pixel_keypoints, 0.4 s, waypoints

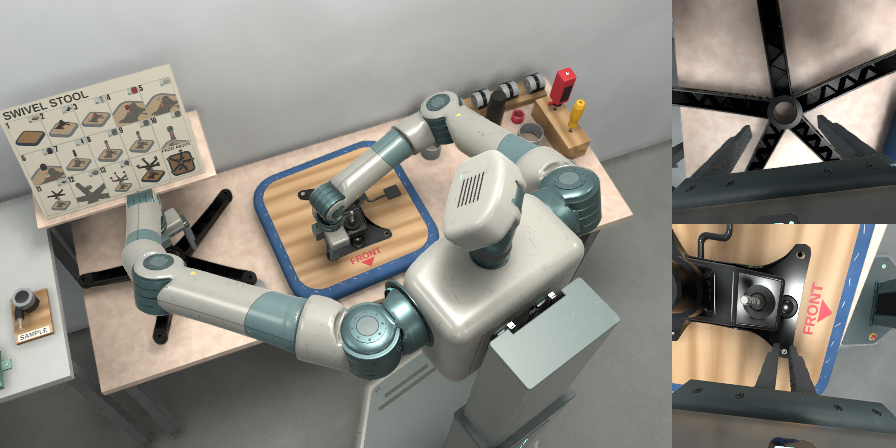R -9 75 1923, 3 49 87, 41 79 -46, 17. L -435 88 1917, 4 49 87, 81 -52 26, 122. Base. Camera 1784, -4 -49 -87

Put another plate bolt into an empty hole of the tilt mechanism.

R495499485 L323516500 B500500500
